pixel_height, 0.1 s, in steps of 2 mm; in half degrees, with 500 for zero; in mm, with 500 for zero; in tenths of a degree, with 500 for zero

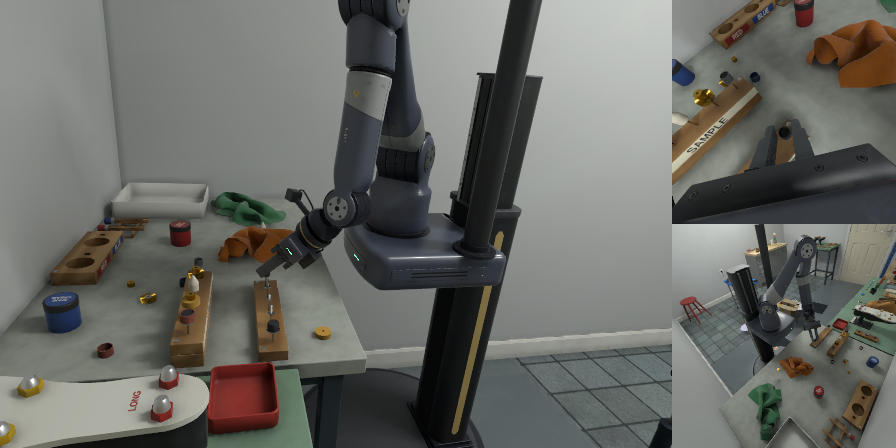R -108 380 750, -66 71 25, 36 0 93, 23. Base. Camera 1242, 3 35 94, 100 -8 0

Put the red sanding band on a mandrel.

R266262437500500500507 B500500500
